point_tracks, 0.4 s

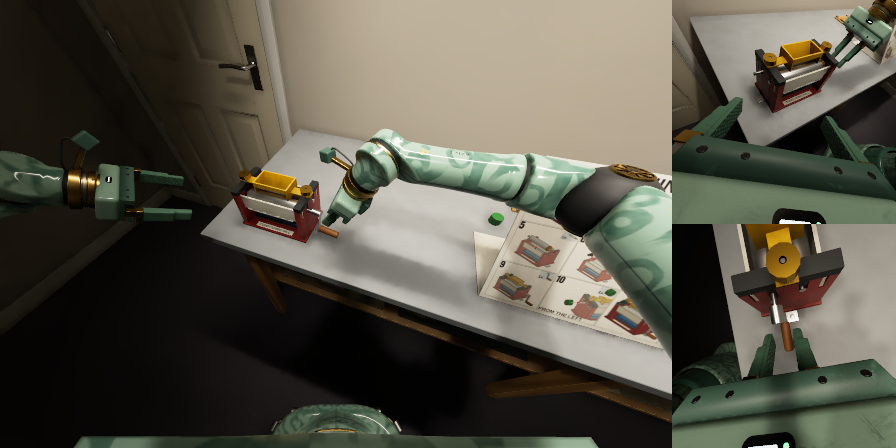R -14 -19 540, -44 43 78, 34 -73 60, 26. L -331 -58 476, 72 1 69, 51 66 -55, 110. Base. Head 0 50. Camera 485, 0 -64 -77
0: (354.9, 187.2, 0.446)
1: (325.9, 222.1, 0.526)
2: (332.6, 208.5, 0.553)
10: (97.1, 189.2, 0.393)
11: (183.8, 215.2, 0.440)
12: (175.6, 178.5, 0.511)
base: (0.000, 0.000, 0.000)
head: (0.001, 0.872)

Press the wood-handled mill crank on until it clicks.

0: (351.0, 185.2, 0.445)
1: (323.5, 215.9, 0.532)
2: (326.6, 210.0, 0.545)
10: (97.1, 189.2, 0.393)
11: (183.7, 215.2, 0.440)
12: (175.5, 178.5, 0.511)
head: (0.001, 0.871)
